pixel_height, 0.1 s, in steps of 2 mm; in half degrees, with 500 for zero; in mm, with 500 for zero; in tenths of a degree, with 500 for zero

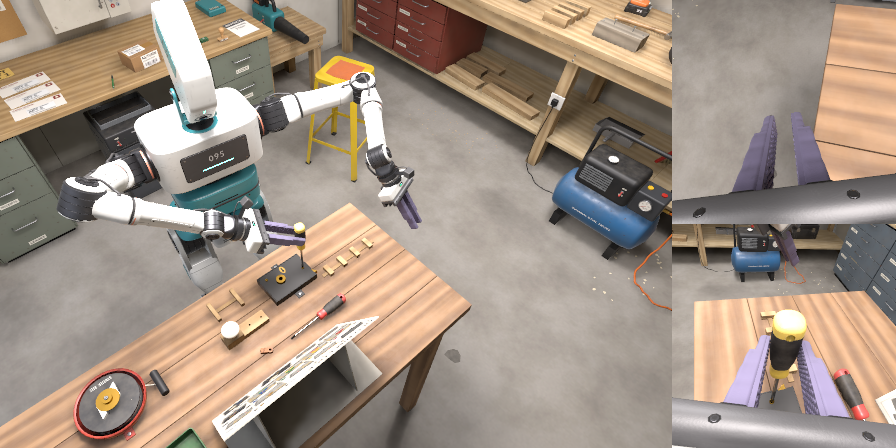R -109 1039 826, 81 52 27, 33 -3 -94, 33. L 256 1121 950, 50 82 -29, -50 0 -86, 18. Base. Camera 2103, 0 77 64, 100 0 0

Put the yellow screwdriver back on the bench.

R297235535500498501489 L414221491 B500500500
